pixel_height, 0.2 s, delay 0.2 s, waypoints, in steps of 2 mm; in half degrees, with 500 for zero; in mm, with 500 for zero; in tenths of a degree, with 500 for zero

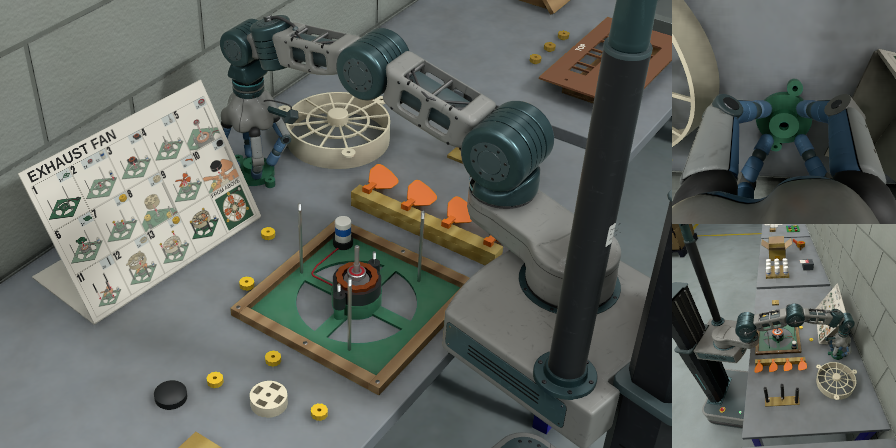R -167 1192 1688, 0 100 0, -97 0 -23, 52, tips 0 -35 158, 35 0 158, 0 35 157, -35 0 158. Base. Camera 2024, 0 63 78, 100 0 0

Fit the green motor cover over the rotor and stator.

R252159416500499500472t500509499i489500498m500490498r510500498 B500500501
